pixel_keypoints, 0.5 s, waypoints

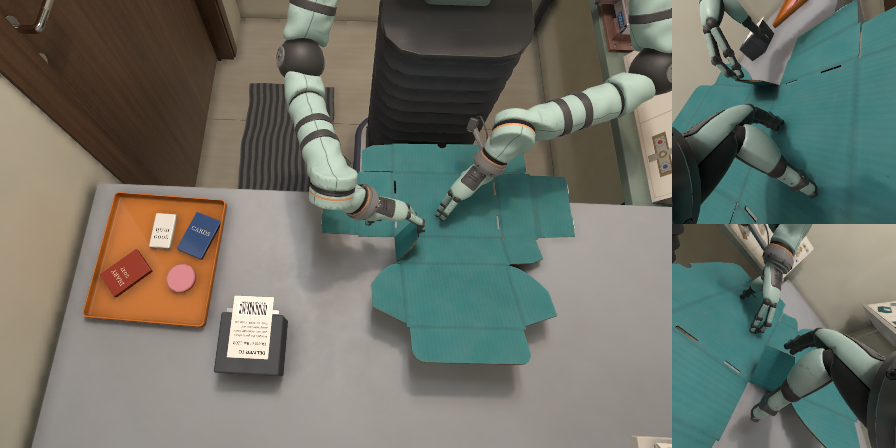R 116 -1 896, 14 39 91, 98 7 -18, 81, tips 13 -11 103, 18 90 104, 3 91 105. L 261 -54 986, 2 33 94, 67 -70 23, 81, tips 13 11 103, 18 -89 104, 4 -90 105. Base. Camera 1779, -1 -33 -94

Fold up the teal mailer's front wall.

R543349558527423529576421519t500500500i500500500m500499500 L633424478633437480603483481t500500500i500500500m501494501 B500500500
